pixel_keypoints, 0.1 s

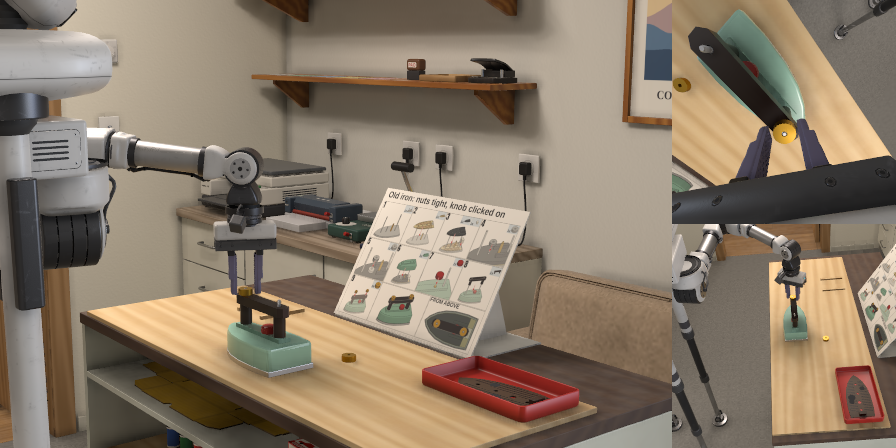R -166 116 1920, 0 99 17, -99 3 -16, 32. Base. Camera 580, 0 -99 -17

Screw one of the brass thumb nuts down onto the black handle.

R408497500420591500399593500 B500500500
